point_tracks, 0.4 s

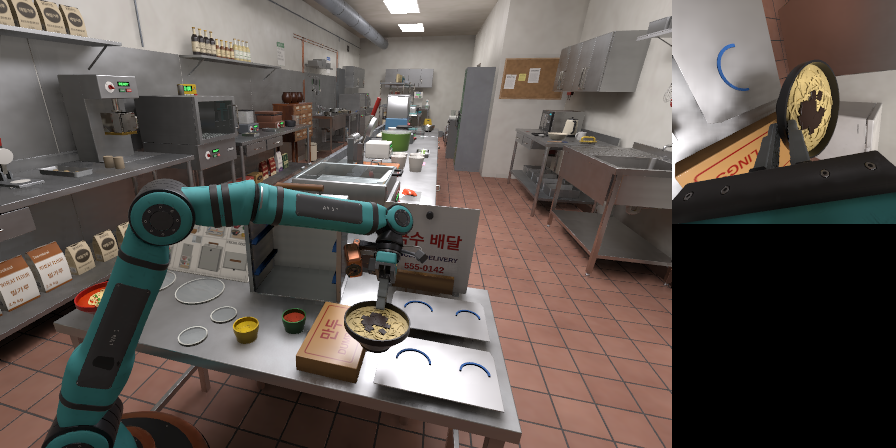R 109 199 836, -20 91 -37, -17 -40 -90, 13. Base. Camera 634, 1 -93 -36
0: (386.8, 258.1, 0.880)
1: (380.3, 305.9, 0.850)
2: (379.5, 303.4, 0.821)
base: (0.000, 0.000, 0.000)

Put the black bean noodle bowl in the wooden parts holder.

0: (410.5, 256.9, 0.897)
1: (410.6, 303.8, 0.857)
2: (411.8, 302.2, 0.839)
